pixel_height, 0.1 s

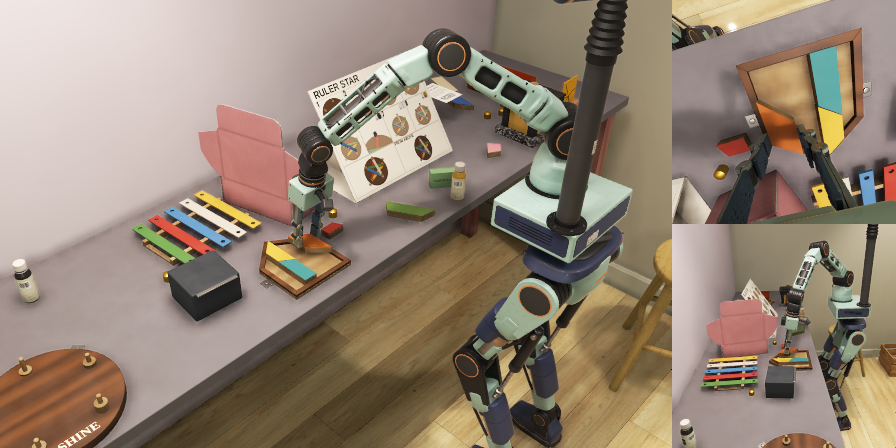R -98 1071 1427, -12 99 12, -72 0 -69, 46. Base. Camera 1124, -1 59 81, 100 2 0

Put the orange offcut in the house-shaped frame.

R306235048500500500491 B500500500
